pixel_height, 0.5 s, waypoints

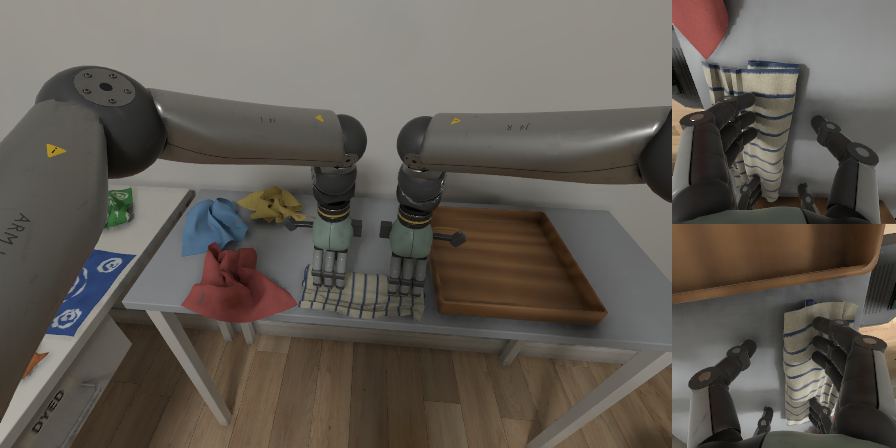R 139 525 445, 0 100 -3, -15 -3 -99, 65, tips 0 -42 145, 23 40 147, 0 41 146, -23 41 147. L -6 526 465, -1 100 -2, 16 2 99, 64, tips 0 41 145, 23 -40 146, 0 -41 147, -23 -40 146. Base. Camera 551, 0 65 76, 100 0 0

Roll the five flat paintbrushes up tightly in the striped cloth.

R401270024501500500499t500500500i500500500m500500500r500497500 L333264024501500500499t500500500i500500500m500501500r500501501
